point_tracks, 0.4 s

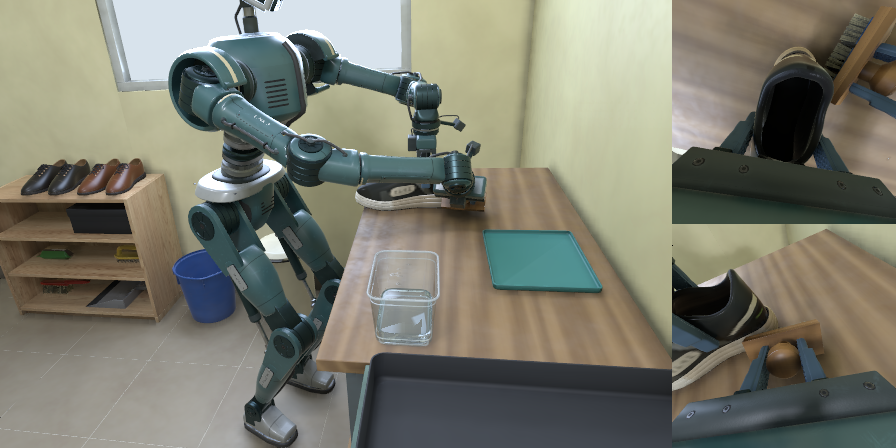R 309 -63 1202, 31 22 93, 93 13 -34, 36. L 233 -120 1285, 7 90 43, -13 44 -89, 69. Base. Camera 517, -7 -91 -42
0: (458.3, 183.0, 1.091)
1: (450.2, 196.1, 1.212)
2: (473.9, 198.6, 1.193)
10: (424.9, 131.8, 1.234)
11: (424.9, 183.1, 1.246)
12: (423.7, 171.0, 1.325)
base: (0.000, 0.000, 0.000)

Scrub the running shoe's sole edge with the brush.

0: (434.1, 185.4, 1.106)
1: (435.4, 199.2, 1.221)
2: (443.5, 200.1, 1.214)
10: (425.0, 132.0, 1.232)
11: (425.0, 182.8, 1.246)
12: (423.9, 172.1, 1.319)
